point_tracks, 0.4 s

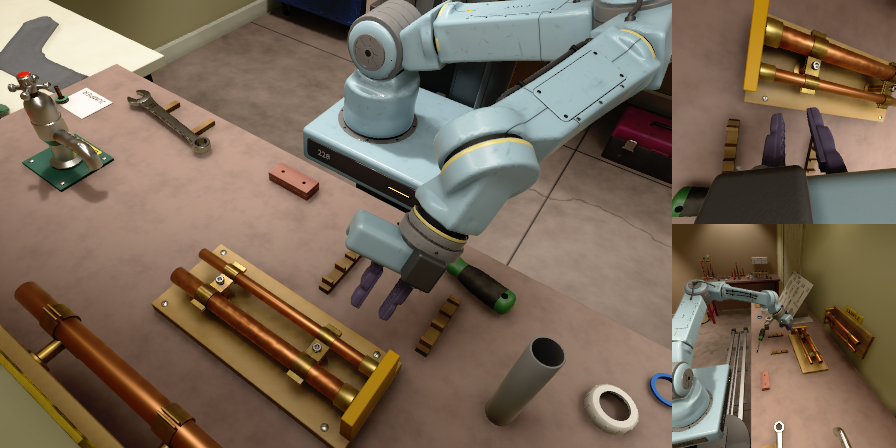R 53 91 516, -46 79 41, -89 -43 -15, 24. Camera 530, 3 -66 -75
0: (441.4, 219.5, 0.467)
1: (399.2, 312.7, 0.519)
2: (365.1, 296.9, 0.512)

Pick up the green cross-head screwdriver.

0: (479.3, 226.6, 0.462)
1: (425.1, 300.8, 0.539)
2: (391.6, 288.6, 0.522)
